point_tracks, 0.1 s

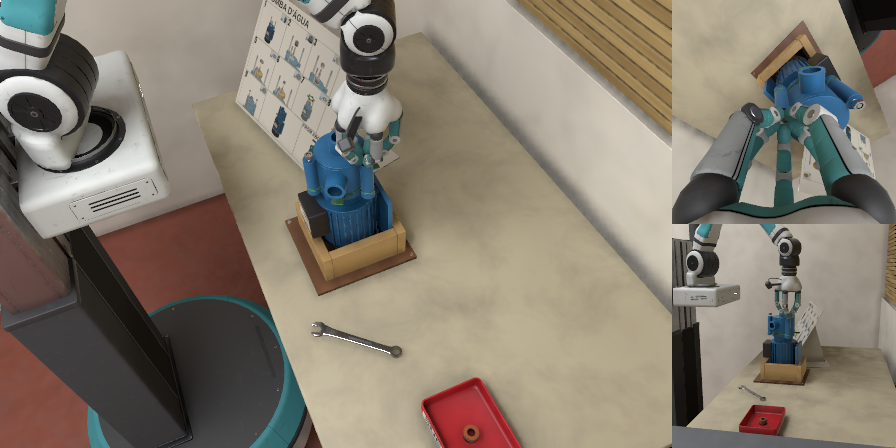R 48 -116 968, 3 58 81, -30 -77 56, 10, tips 0 -13 147, 12 -4 147, 7 10 147, -8 11 147, -12 -4 147. Base. Camera 973, -8 -62 -78
0: (365.7, 96.8, 0.871)
1: (367.6, 158.8, 0.959)
2: (361.6, 145.9, 0.976)
3: (0.000, -0.013, 0.147)
4: (0.012, -0.004, 0.147)
5: (0.007, 0.010, 0.147)
6: (-0.008, 0.011, 0.147)
7: (-0.012, -0.004, 0.147)
base: (0.000, 0.000, 0.000)

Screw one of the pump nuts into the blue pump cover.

0: (365.2, 96.9, 0.870)
1: (370.6, 157.3, 0.961)
2: (357.8, 147.9, 0.974)
3: (0.000, -0.013, 0.146)
5: (0.006, 0.010, 0.147)
6: (-0.007, 0.010, 0.147)
